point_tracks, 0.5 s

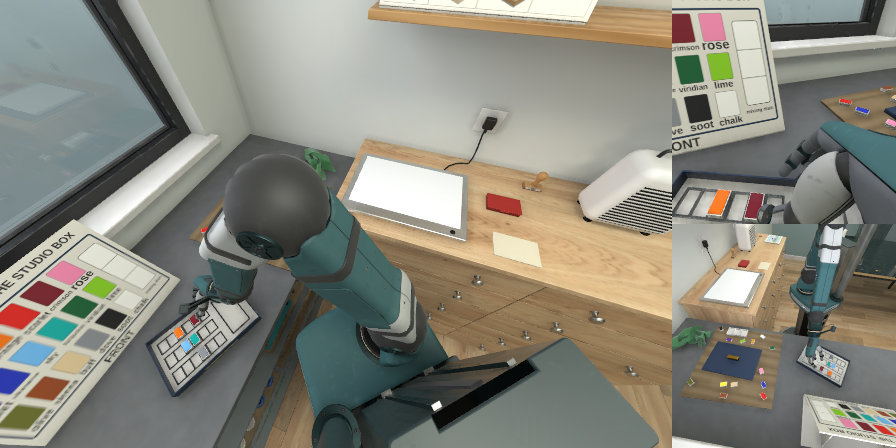R -390 233 629, -47 80 38, -54 -59 60, 23, tips 15 21 124, 15 74 125, 7 43 74. Base. Camera 710, 0 -59 -81
0: (207.0, 275.5, 0.584)
1: (197.5, 312.2, 0.616)
2: (194.9, 299.8, 0.642)
3: (0.015, 0.021, 0.124)
4: (0.015, 0.074, 0.125)
5: (0.007, 0.043, 0.074)
base: (0.000, 0.000, 0.000)

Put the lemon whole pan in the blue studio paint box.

0: (228.5, 232.0, 0.666)
1: (214.4, 261.3, 0.708)
2: (214.7, 250.6, 0.734)
3: (0.015, 0.021, 0.125)
4: (0.015, 0.073, 0.125)
5: (0.007, 0.043, 0.075)
